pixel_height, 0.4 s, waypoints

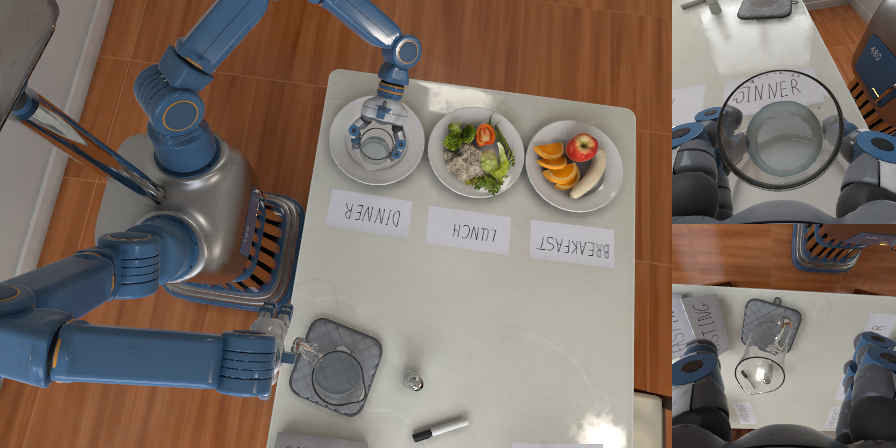R -111 784 -54, 0 100 0, 15 0 99, 115, tips 0 -72 116, 15 70 117, -15 70 117. L 95 985 399, -22 57 -79, -96 2 28, 67, tips 0 45 116, 15 -46 117, -15 -44 117. Camera 1100, 0 98 21, 100 0 0

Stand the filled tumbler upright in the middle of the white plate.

R270348316500500500500 L379126090500482500486t500475492i500524494m500522495
